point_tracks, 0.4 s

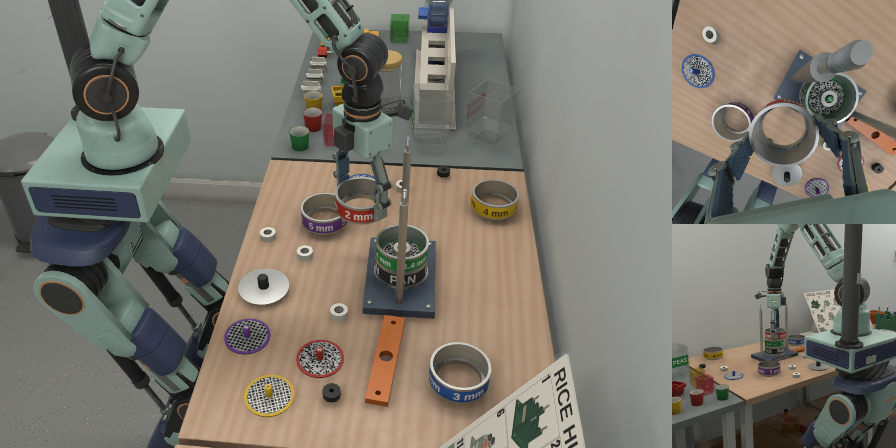R 47 -49 1291, 1 77 64, 61 50 -61, 96. Base. Camera 934, -2 -77 -64
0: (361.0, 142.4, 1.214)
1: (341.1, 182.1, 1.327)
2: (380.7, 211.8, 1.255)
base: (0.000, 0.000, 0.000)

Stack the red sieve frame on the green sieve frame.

0: (387.9, 154.2, 1.160)
1: (366.3, 196.5, 1.269)
2: (406.1, 225.2, 1.203)
